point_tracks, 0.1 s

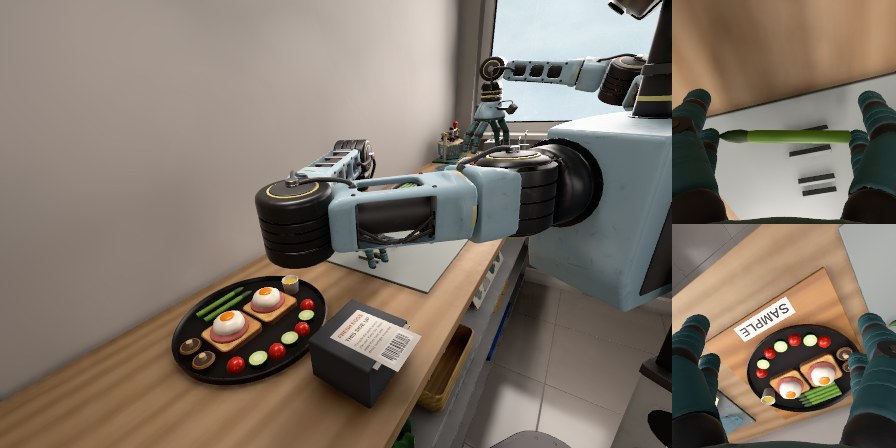R 478 -248 985, 9 92 39, -93 21 -29, 112, tips 19 -66 131, 19 66 131, -19 66 131, -19 -66 131. L 53 61 730, 8 92 39, -60 -27 75, 112, tips 18 66 131, 19 -65 132, -19 -66 131, -19 66 131. Base. Camera 418, -8 -92 -39
0: (489.5, 104.9, 0.939)
1: (501.5, 142.3, 1.005)
2: (468.8, 148.0, 0.966)
3: (0.019, -0.066, 0.131)
4: (0.019, 0.066, 0.131)
5: (-0.019, 0.066, 0.131)
6: (-0.019, -0.066, 0.131)
10: (354.7, 200.8, 0.682)
11: (340.4, 240.2, 0.779)
12: (377.5, 258.8, 0.680)
13: (0.018, 0.066, 0.131)
14: (0.019, -0.065, 0.132)
15: (-0.019, -0.066, 0.131)
16: (-0.019, 0.066, 0.131)
base: (0.000, 0.000, 0.000)

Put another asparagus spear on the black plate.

10: (339.9, 204.0, 0.673)
11: (323.2, 245.6, 0.762)
12: (367.2, 260.3, 0.679)
14: (0.019, -0.064, 0.131)
15: (-0.019, -0.060, 0.133)
16: (-0.019, 0.061, 0.133)
